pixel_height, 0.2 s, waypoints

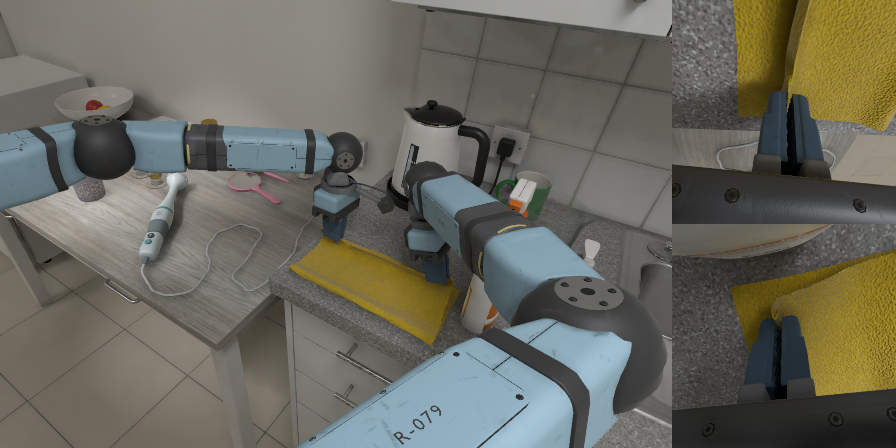R 199 513 544, 22 94 -26, -55 -10 -83, 3. L 11 519 672, -6 99 -9, -55 -11 -83, 3. Camera 560, 2 60 80, 100 -3 0

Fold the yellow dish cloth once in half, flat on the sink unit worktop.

R438276032506500493503 L335234025509500494503
